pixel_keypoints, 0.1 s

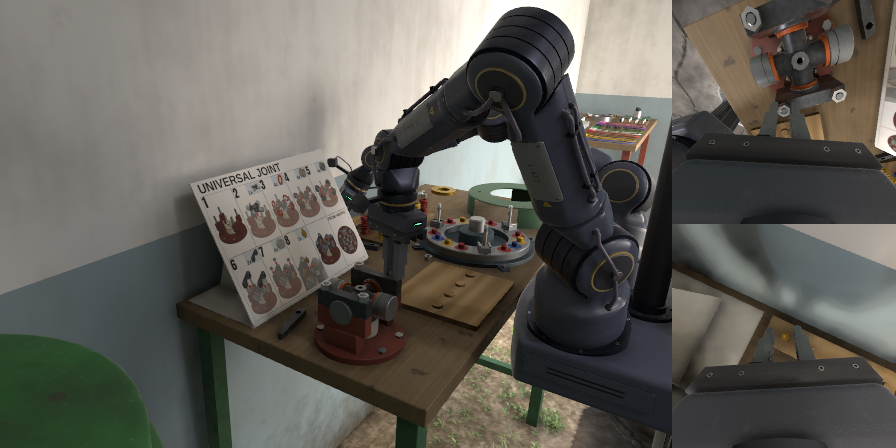R -21 -5 1434, -56 76 32, 9 -34 94, 27. L 106 85 942, 0 94 34, -54 -28 79, 16. Base. Camera 1375, 1 -94 -34

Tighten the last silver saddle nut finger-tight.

R516445500 L559474500551563496562572502 B500500500
